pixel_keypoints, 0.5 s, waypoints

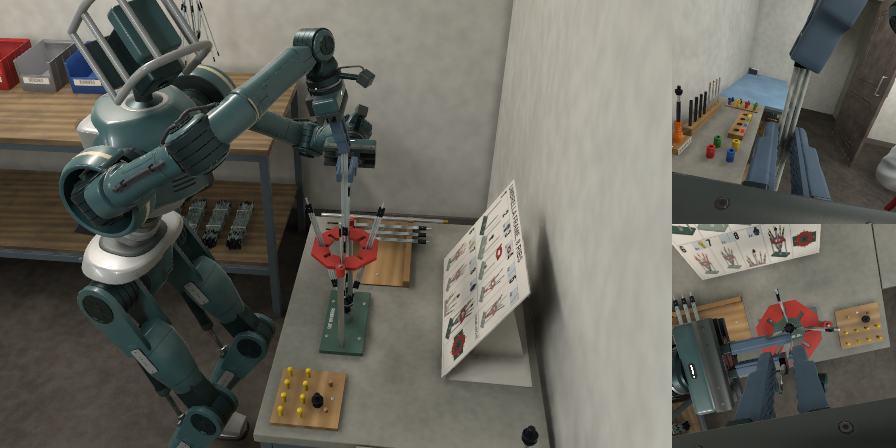R 16 -158 1373, 27 81 51, -13 56 -82, 18. L 19 -100 1419, -13 57 -81, -99 -7 11, 12. Base. Camera 1149, -2 -82 -58

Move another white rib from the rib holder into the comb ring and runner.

R490299500508378496507385505 L514385500503426500513427500 B500500500
